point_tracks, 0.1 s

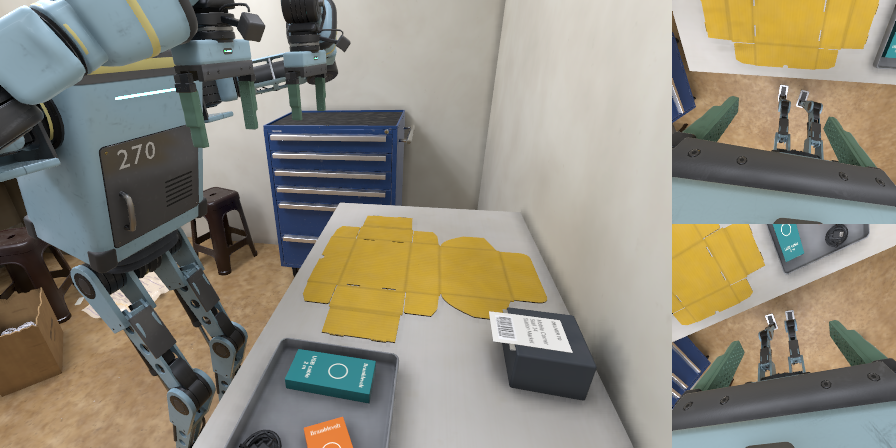R -164 -144 556, 5 90 44, -40 42 -81, 110. L -60 -260 834, 5 90 44, -40 42 -81, 110. Base. Camera 518, -5 -90 -44
0: (210.9, 40.1, 0.503)
1: (251.7, 120.0, 0.608)
2: (196.6, 138.5, 0.503)
10: (304.2, 50.6, 0.781)
11: (294.9, 113.9, 0.781)
12: (320.9, 104.2, 0.887)
base: (0.000, 0.000, 0.000)

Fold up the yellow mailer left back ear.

0: (212.4, 39.4, 0.504)
1: (252.8, 119.4, 0.609)
2: (198.0, 137.5, 0.503)
10: (305.1, 50.4, 0.782)
11: (295.7, 113.6, 0.782)
12: (321.6, 104.0, 0.888)
base: (0.010, 0.014, 0.019)
